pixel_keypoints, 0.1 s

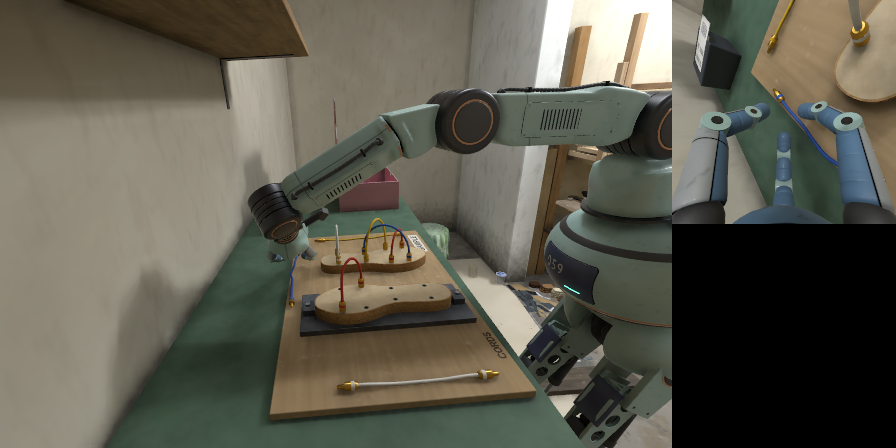R -101 63 797, 1 34 94, 6 94 -34, 37, tips 0 -27 147, 23 13 147, -23 13 147. Base. Camera 393, -5 -93 -36

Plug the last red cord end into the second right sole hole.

R450515510458523506458552509t500503500i498498500m502498500 B500500500
